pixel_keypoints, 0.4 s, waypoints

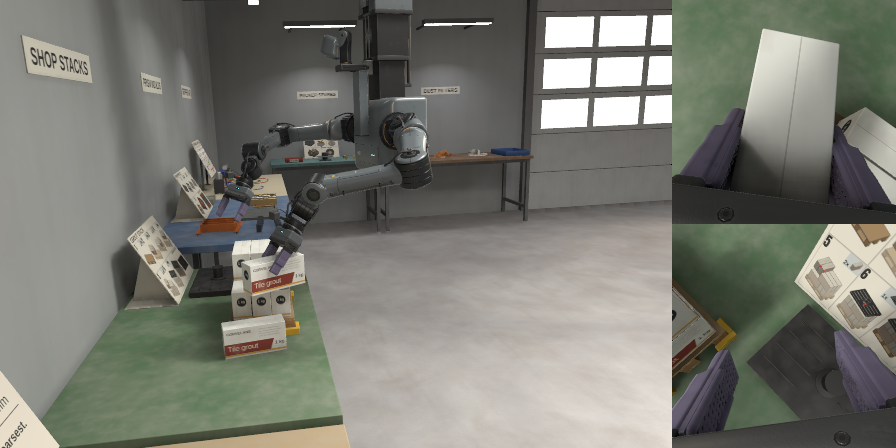R -411 -32 1971, -38 89 -26, -87 -25 44, 80. L -197 126 1511, -50 84 -19, -58 -16 80, 62. Base. Camera 688, -4 -97 -22

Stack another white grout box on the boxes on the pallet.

R394471540389512534372507540 L444503537420545552422554554 B500500500
